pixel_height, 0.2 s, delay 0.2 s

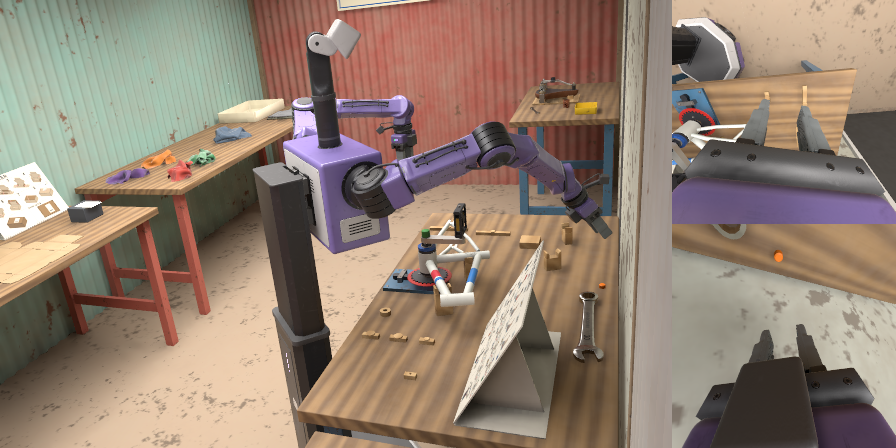R 659 746 1665, 57 82 7, -12 0 99, 35. L 172 652 2228, 0 100 0, 62 0 79, 40. Base. Camera 933, -5 35 93, 99 13 0

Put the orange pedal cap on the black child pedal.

R599261083500499500499 L405164281 B500500500
